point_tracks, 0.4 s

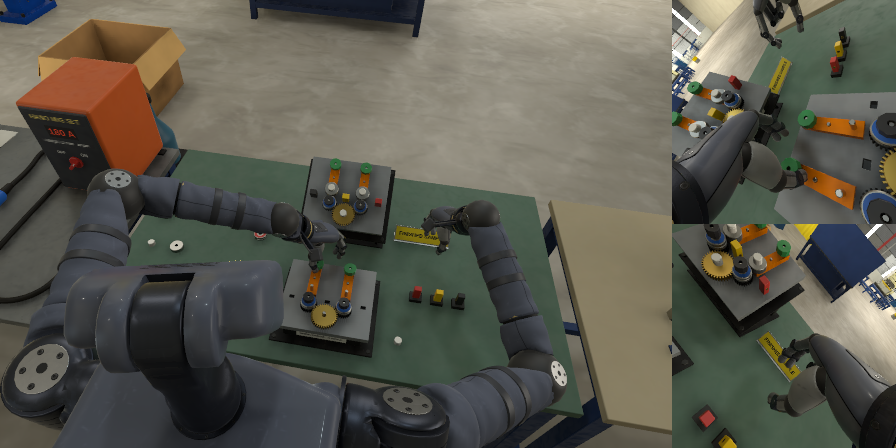R 251 42 1060, -4 67 74, -20 -74 65, 48, tips 15 15 124, 24 78 126, 6 78 125, -10 40 65, -21 39 59. L -26 89 1056, -3 67 74, -81 41 -41, 59, tips 25 -10 125, 24 -84 125, 6 -84 125, -10 -40 66, -21 -39 59. Base. Camera 938, 4 -67 -74
0: (445.1, 206.7, 0.971)
1: (438.7, 250.0, 1.038)
2: (429.3, 229.6, 1.082)
3: (0.015, 0.015, 0.124)
4: (0.024, 0.078, 0.126)
5: (0.006, 0.078, 0.125)
6: (-0.010, 0.040, 0.065)
7: (-0.021, 0.039, 0.059)
10: (325.4, 226.7, 0.967)
11: (311.6, 265.4, 1.040)
12: (337.2, 251.4, 1.072)
13: (0.025, -0.010, 0.125)
14: (0.024, -0.084, 0.125)
15: (0.006, -0.084, 0.125)
16: (-0.010, -0.040, 0.066)
17: (-0.021, -0.039, 0.059)
base: (0.000, 0.000, 0.000)

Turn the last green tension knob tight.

0: (445.0, 206.5, 0.972)
1: (438.6, 249.9, 1.039)
2: (429.2, 229.4, 1.084)
4: (0.023, 0.079, 0.125)
10: (332.0, 218.0, 0.989)
11: (317.4, 256.7, 1.061)
12: (343.3, 242.8, 1.095)
13: (0.012, -0.008, 0.124)
base: (0.000, 0.000, 0.002)
